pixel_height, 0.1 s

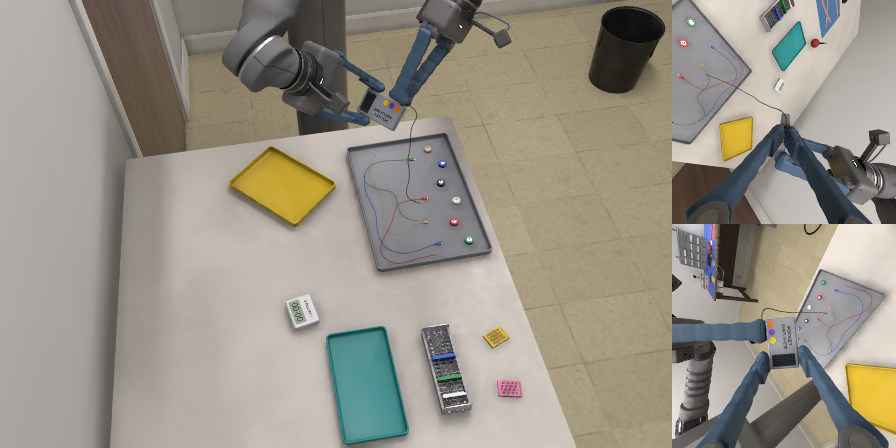R 25 749 828, 62 69 37, -43 69 -58, 44. L 84 733 822, -53 69 -49, -44 -72 -54, 2. Camera 1061, -3 80 61, 100 3 0

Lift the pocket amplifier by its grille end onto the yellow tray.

R366099314500498499487 L399099323502502502498
